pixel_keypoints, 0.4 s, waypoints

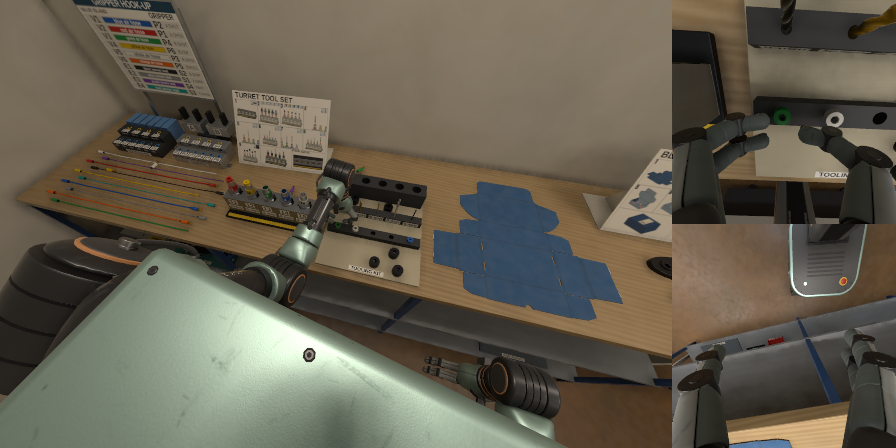R 307 394 567, 0 54 84, -91 -35 23, 126, tips 0 -75 146, 12 74 147, -12 74 147. L 9 -9 808, 0 55 83, 97 20 -13, 28, tips 0 23 129, 12 -22 131, -12 -22 131. Base. Head 24 57. Camera 737, 0 -55 -84

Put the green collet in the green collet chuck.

R645734500t500500500i500500500m500500500 L502472538509504533494499535t500500500i500499500m500500500 B500500500 E500500
